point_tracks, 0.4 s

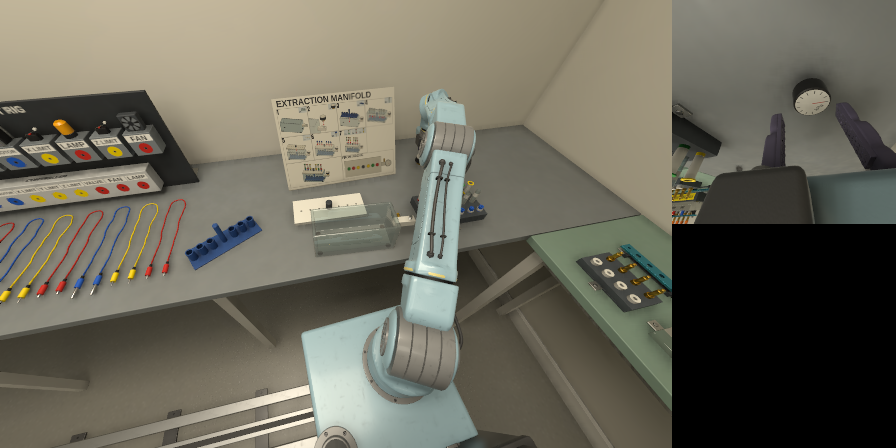R 346 -263 903, 15 60 79, -12 -78 61, 52. Base. Head -15 52. Camera 608, 0 -62 -79
0: (429.9, 126.3, 0.808)
1: (427.9, 160.7, 0.881)
2: (421.4, 149.5, 0.925)
base: (0.000, 0.000, 0.000)
head: (-0.262, 0.906)

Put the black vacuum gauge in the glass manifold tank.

0: (430.3, 125.3, 0.812)
1: (429.5, 159.1, 0.887)
2: (421.5, 148.1, 0.930)
